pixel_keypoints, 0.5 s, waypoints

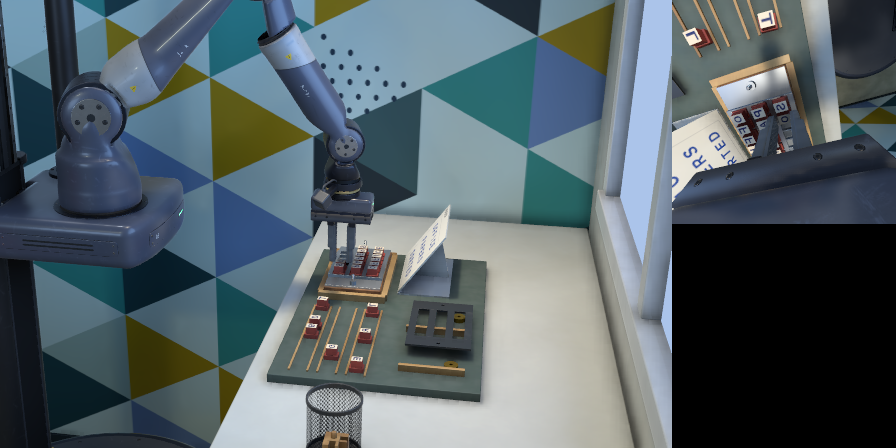R 10 58 1847, -2 93 37, -99 -8 14, 20. Base. Camera 785, 2 -93 -36

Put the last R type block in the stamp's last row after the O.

R518470438529566438504563439 B500500500
